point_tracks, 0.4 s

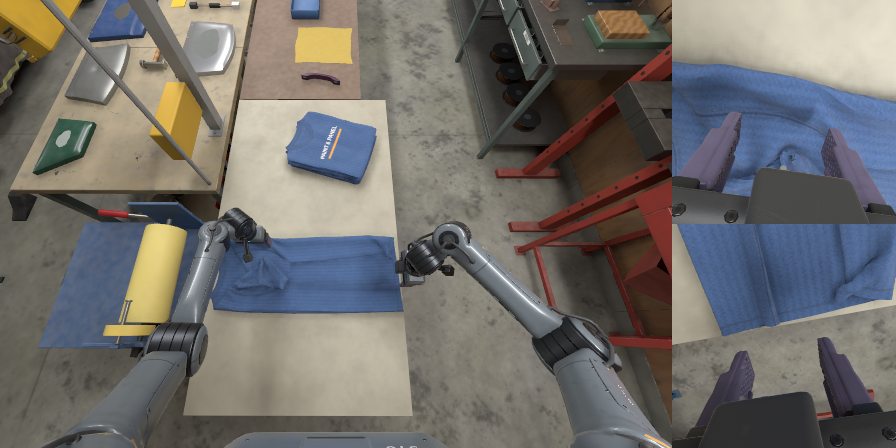R 214 155 825, 0 36 93, 0 -93 36, 60. L -286 70 954, 0 36 93, 100 0 0, 75. Base. Head 0 69. Camera 980, 0 -36 -93
0: (413.8, 264.3, 0.713)
1: (404.1, 285.2, 0.810)
2: (401.8, 259.8, 0.839)
10: (246.2, 231.6, 0.842)
11: (269.6, 242.3, 0.954)
12: (243.5, 242.3, 0.954)
base: (0.000, 0.000, 0.000)
head: (0.000, 1.201)

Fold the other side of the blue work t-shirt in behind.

0: (413.8, 264.4, 0.713)
1: (404.1, 285.3, 0.810)
2: (401.8, 259.9, 0.839)
10: (244.1, 239.9, 0.801)
11: (268.7, 250.1, 0.914)
12: (241.5, 250.2, 0.913)
